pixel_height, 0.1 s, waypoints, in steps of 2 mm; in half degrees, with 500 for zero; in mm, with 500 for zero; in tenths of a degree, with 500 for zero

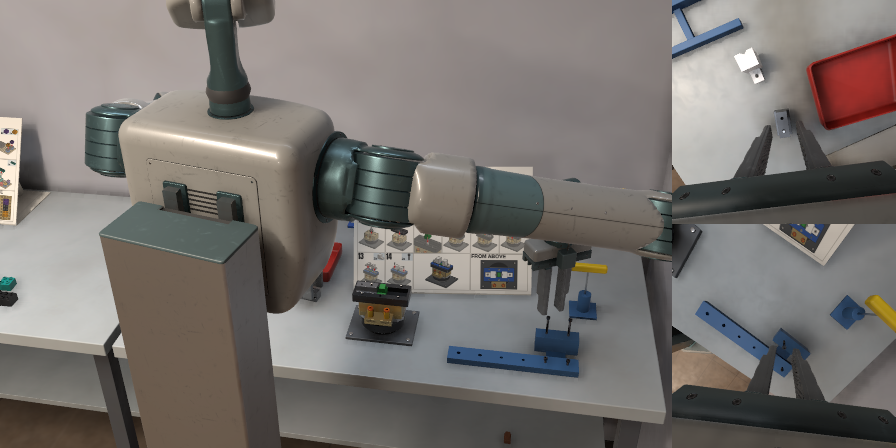R 402 1052 1368, 0 100 0, 95 0 30, 28. L -105 1139 1582, 0 100 0, 41 1 91, 42. Base. Camera 2019, -2 52 85, 100 4 0

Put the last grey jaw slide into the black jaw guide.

R550305484500499500500 L312288438500500500460 B500500500
